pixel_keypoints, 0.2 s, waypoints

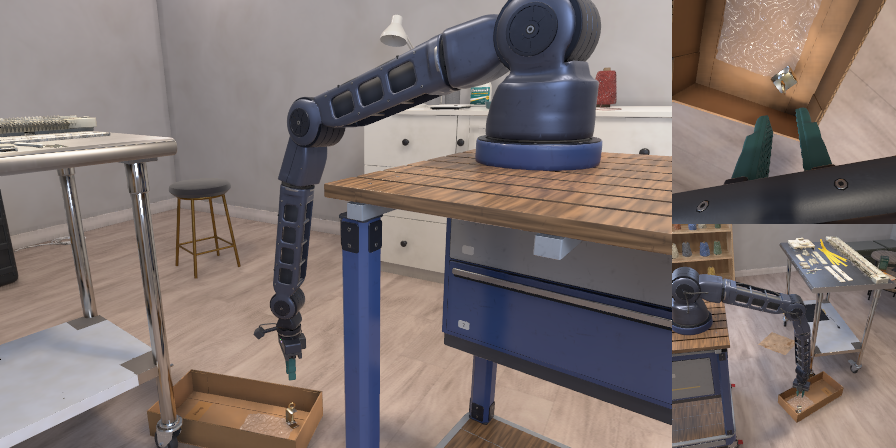R -131 431 1391, 1 96 27, -29 -26 92, 24. Camera 966, -2 -96 -27

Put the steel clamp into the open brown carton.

R453649494456711494453699494
